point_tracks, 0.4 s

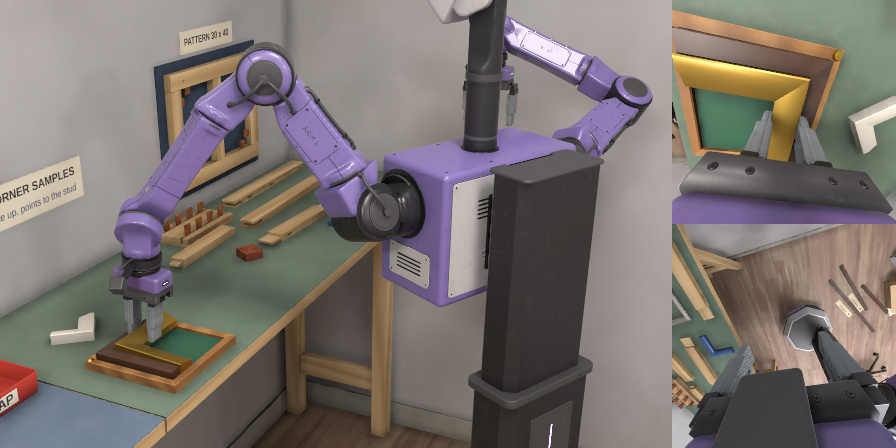R 361 -252 1996, 0 93 36, 88 17 -45, 94. L -345 191 1518, -6 92 39, -90 -21 37, 33. Base. Camera 761, 0 -93 -36
0: (490.7, 65.8, 1.953)
1: (464.8, 113.9, 2.021)
2: (511.0, 119.2, 1.970)
10: (141.4, 269.2, 1.471)
11: (131.5, 325.4, 1.527)
12: (155.7, 333.0, 1.508)
base: (0.000, 0.000, 0.000)

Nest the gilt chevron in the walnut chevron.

0: (490.5, 65.8, 1.953)
1: (464.6, 113.9, 2.021)
2: (510.8, 119.2, 1.970)
10: (141.2, 269.3, 1.472)
11: (127.9, 324.4, 1.531)
12: (158.9, 334.2, 1.505)
